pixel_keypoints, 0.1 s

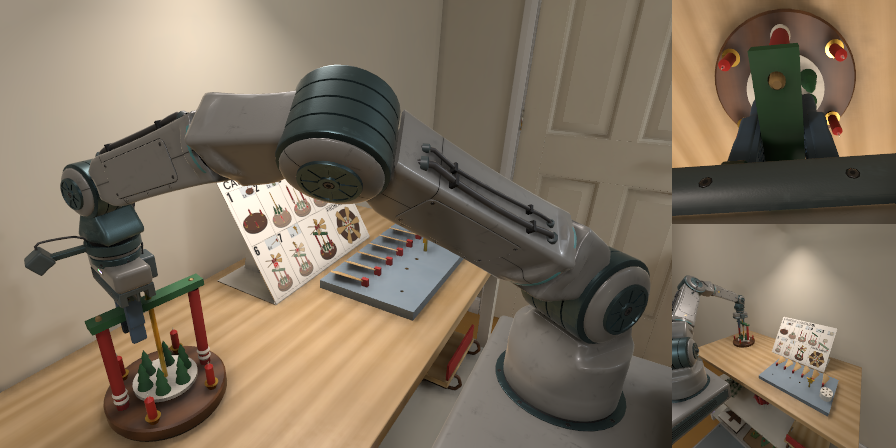R -303 156 634, 0 92 39, -71 -28 65, 24. Base. Camera 544, -1 -92 -40

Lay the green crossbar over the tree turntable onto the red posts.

R283557506302666517296658493 B500500500
